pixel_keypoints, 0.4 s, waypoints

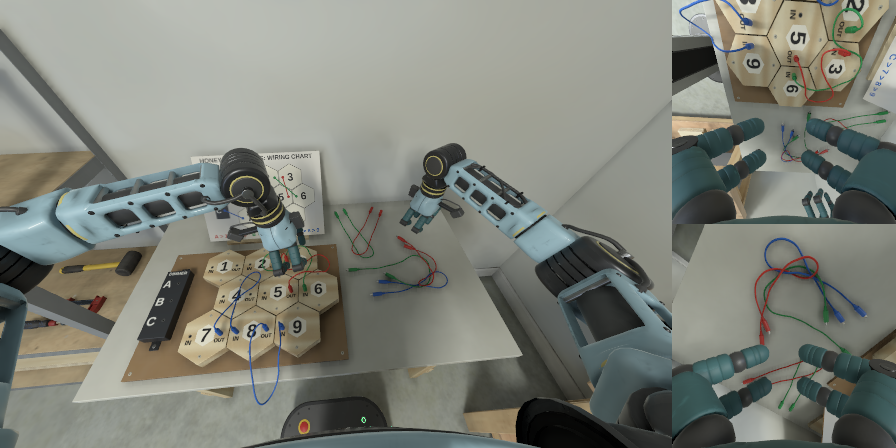R 240 5 668, -1 66 75, -71 53 -47, 25, tips 18 -20 109, 19 20 109, -19 20 109, -19 -20 109. L -87 71 495, 22 63 74, -14 -73 67, 37, tips 19 27 114, 19 -25 114, -19 -26 114, -19 25 114. Base. Head -5 48. Camera 671, 0 -67 -74

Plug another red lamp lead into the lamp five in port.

R592456499584494502574508496t500500500i500500500m500499500r500501500 L444491506467531499466559509t500497498i500503497m500503497r500497497 B500500500
